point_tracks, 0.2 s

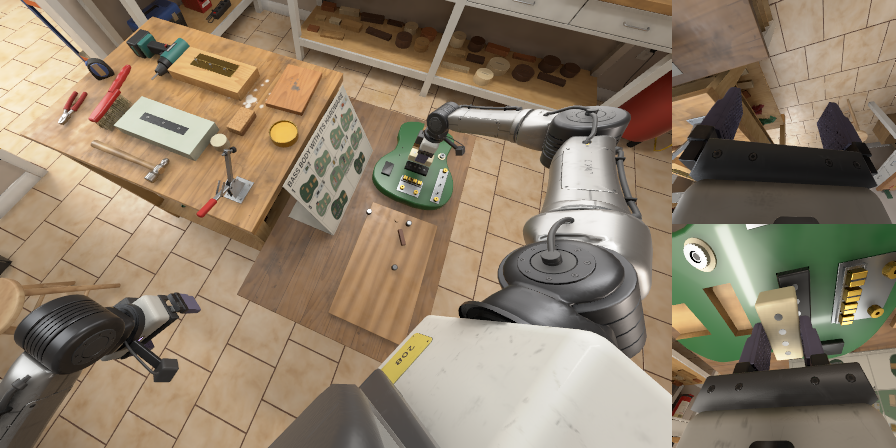R 327 -261 844, -1 34 94, -40 86 -32, 37. L -338 199 452, 0 34 94, -75 62 -23, 94. Base. Camera 808, 0 -34 -94
0: (435.3, 130.4, 0.732)
1: (423.8, 148.0, 0.853)
2: (419.6, 159.5, 0.835)
10: (111.9, 327.0, 0.340)
11: (140.7, 342.3, 0.440)
12: (192.8, 301.8, 0.465)
base: (0.000, 0.000, 0.000)

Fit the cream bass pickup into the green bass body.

0: (439.2, 120.1, 0.755)
1: (427.3, 139.5, 0.875)
2: (424.0, 148.6, 0.860)
10: (111.9, 326.8, 0.340)
11: (140.6, 342.2, 0.440)
12: (192.7, 301.7, 0.465)
